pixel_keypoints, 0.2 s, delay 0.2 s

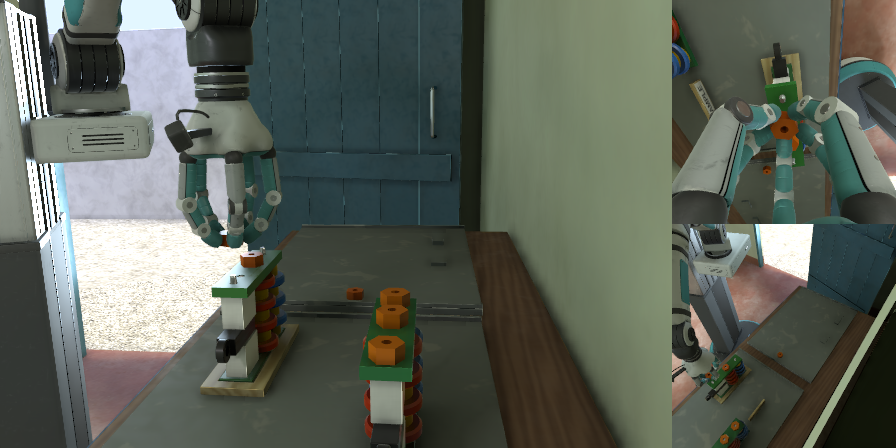R -120 9 721, 2 97 22, -32 -20 92, 22, tips 0 -19 147, 19 -7 146, 12 16 147, -11 15 146, -18 -6 146. Base. Camera 358, -3 -98 -22

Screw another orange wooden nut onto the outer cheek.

R388361490398523499392515480t500507497i492505496m497489495r503495498l505501497 B500500500
